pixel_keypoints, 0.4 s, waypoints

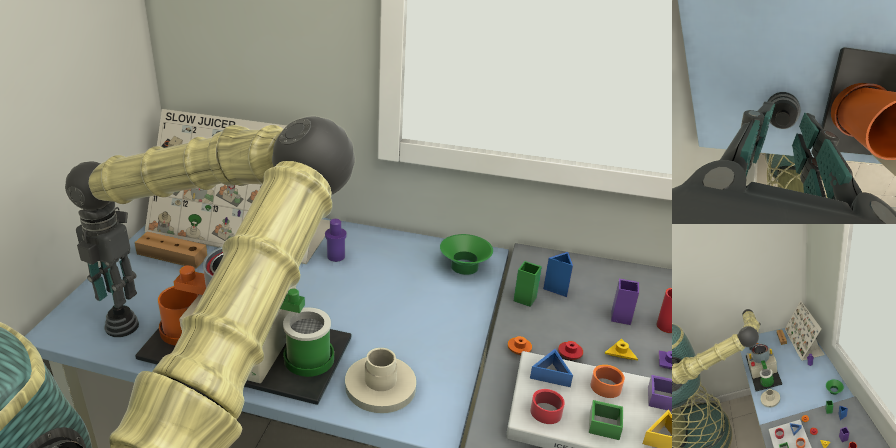R -430 129 1385, 2 85 52, 87 24 -42, 37. Base. Camera 926, -1 -85 -53

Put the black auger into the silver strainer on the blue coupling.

R270543513271611513293624513 B500500500
